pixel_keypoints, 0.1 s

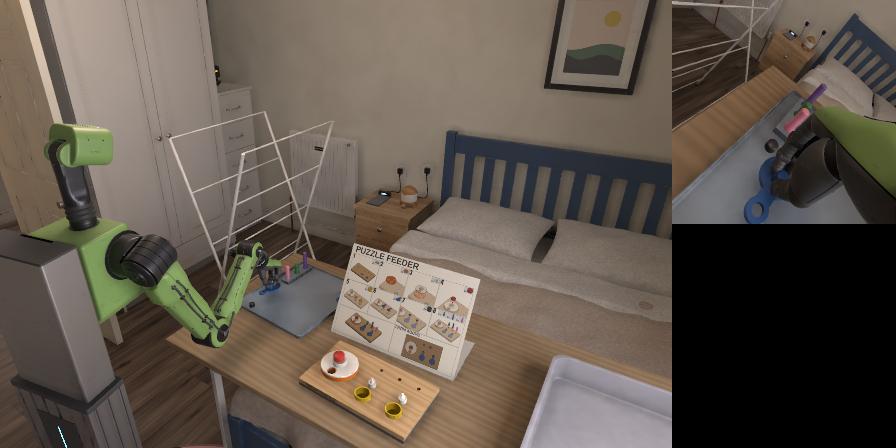R -242 219 1698, 2 90 43, 49 -39 78, 7, tips 15 36 124, 24 58 126, 6 59 125, -10 41 57. Base. Camera 995, -2 -90 -44

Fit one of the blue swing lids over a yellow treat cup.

R439537488439583492442579486t501508497i499496498m500495498r500500500 B500500500
